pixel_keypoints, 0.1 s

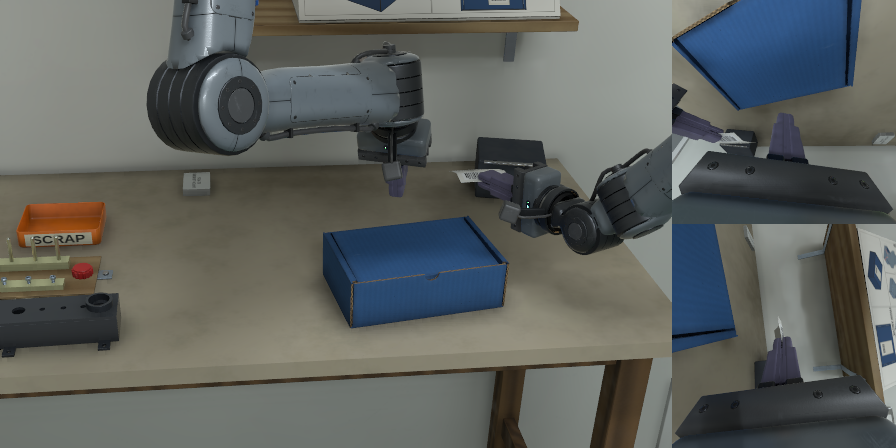R 236 -67 1435, -56 -34 76, -2 -91 -42, 0. L 89 -57 1369, 9 61 79, -97 -13 22, 0. Base. Camera 746, 2 -88 -47

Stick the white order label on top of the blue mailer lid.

R700491473639461472639446473 L556356500 B500500500
